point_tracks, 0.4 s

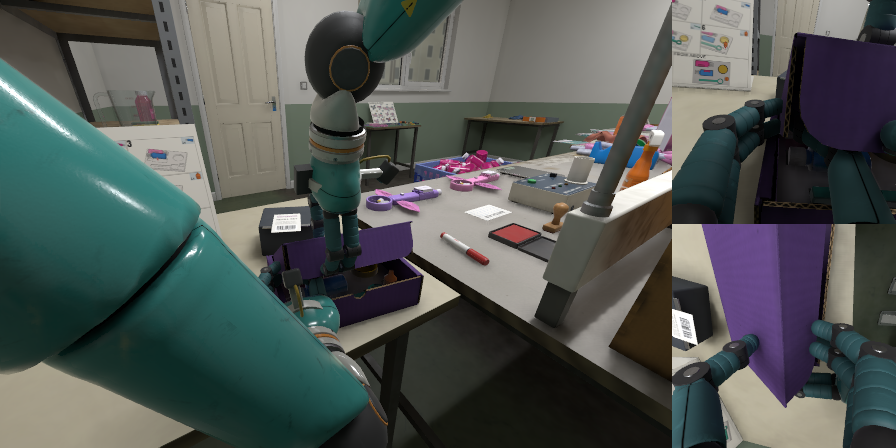R -14 33 394, -9 76 64, 36 62 -69, 49, tips 0 -33 145, 12 34 147, -12 33 147. L -80 76 417, -36 -38 85, 93 -21 30, 0, tips 0 6 145, 12 -7 146, -12 -8 146. Base. Head -20 25. Camera 324, 0 -91 -42
0: (332.6, 172.7, 0.318)
1: (317.6, 230.4, 0.418)
2: (333.8, 263.2, 0.370)
3: (0.000, -0.033, 0.145)
4: (0.012, 0.034, 0.147)
5: (-0.012, 0.033, 0.147)
10: (303.2, 328.0, 0.315)
11: (289.1, 270.8, 0.420)
12: (276.2, 274.2, 0.414)
13: (0.000, 0.006, 0.145)
14: (0.012, -0.007, 0.146)
15: (-0.012, -0.008, 0.146)
base: (0.000, 0.000, 0.000)
head: (-0.349, 0.436)

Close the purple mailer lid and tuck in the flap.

0: (325.7, 170.0, 0.339)
1: (316.9, 234.9, 0.427)
2: (329.4, 257.1, 0.385)
3: (0.000, -0.028, 0.145)
4: (0.012, 0.028, 0.146)
5: (-0.012, 0.027, 0.146)
10: (303.5, 329.2, 0.316)
11: (289.5, 272.0, 0.421)
12: (276.3, 275.6, 0.415)
13: (0.000, -0.017, 0.131)
14: (0.012, 0.011, 0.136)
15: (-0.012, 0.016, 0.133)
